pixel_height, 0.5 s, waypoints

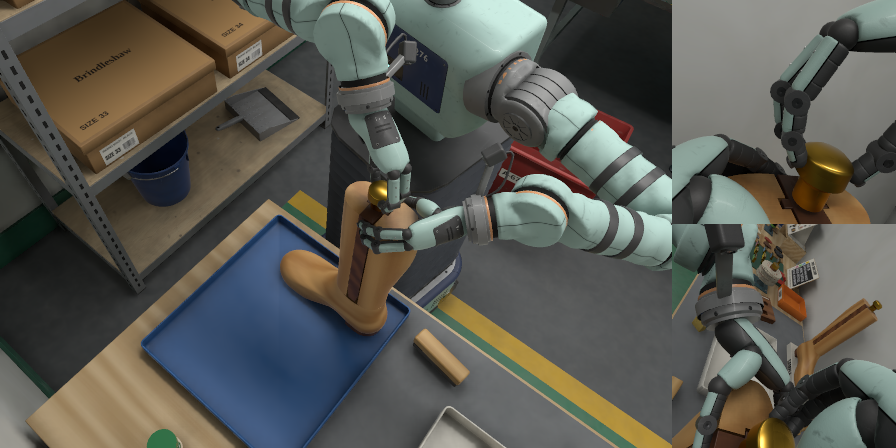R 89 534 405, -1 100 0, 40 1 -92, 25, tips 12 22 104, 19 60 105, 3 60 104. L 92 585 400, -71 41 58, 63 0 78, 50, tips 13 -9 105, 18 -71 105, 4 -71 106. Camera 934, 5 84 55, 100 -6 0

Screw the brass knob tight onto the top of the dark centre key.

R382188400499574499487t500501500i500500500m501500500 L380213348500500500485t502461489i500526495m500515497
